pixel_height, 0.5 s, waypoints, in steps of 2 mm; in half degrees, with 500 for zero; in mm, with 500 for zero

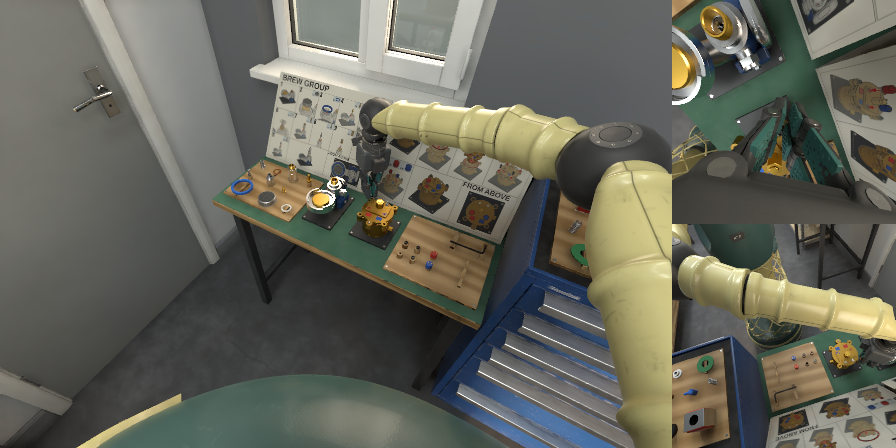R 98 632 715, 0 100 -1, 95 1 30, 8. Camera 1473, 0 74 67, 100 0 0

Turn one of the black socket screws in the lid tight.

R370187421501529499515
